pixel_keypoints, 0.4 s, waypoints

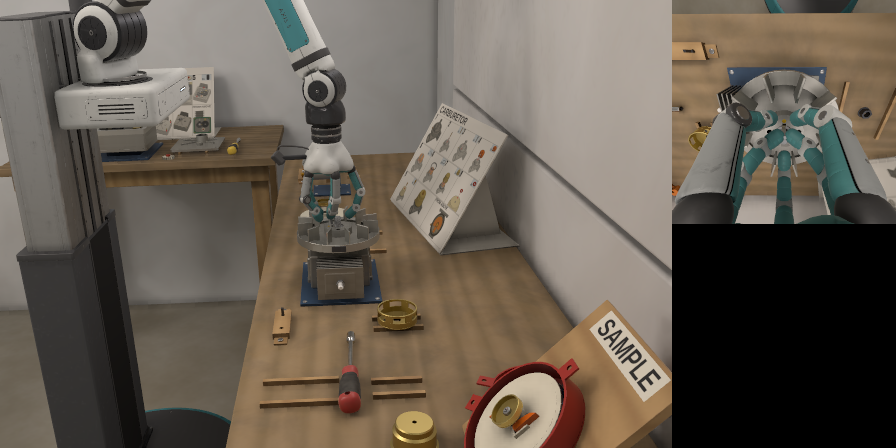R -13 -24 1416, 4 94 33, 80 -23 55, 33, tips 0 -26 146, 24 -8 146, 6 7 145, -22 31 146, -7 -3 144. Base. Camera 1446, -4 -94 -34

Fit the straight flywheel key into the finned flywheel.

R492397498485484503500479497t500500500i500500500m494494495r500500500l508504495 B500500500
